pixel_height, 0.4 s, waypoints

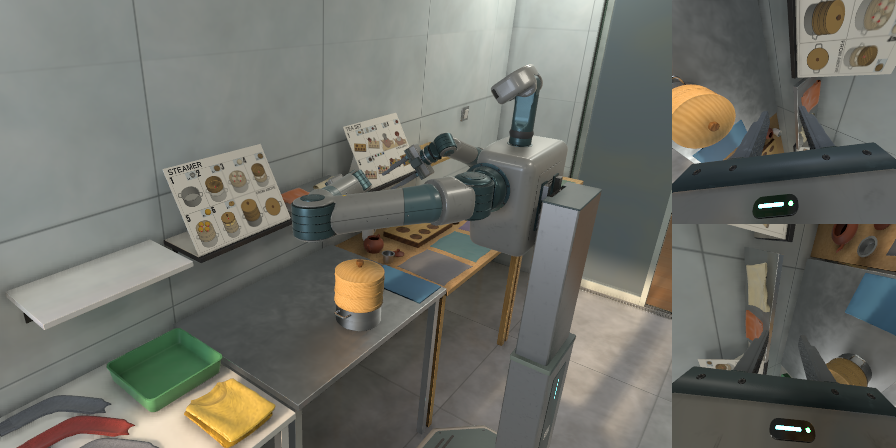R 219 664 1938, -72 63 28, 52 76 -38, 55. L -15 665 1645, -32 60 74, -52 -76 39, 55. Base. Camera 1126, 1 40 92, 100 -1 0

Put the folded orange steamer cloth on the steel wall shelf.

R389179462500500500536 L328207460500500500535
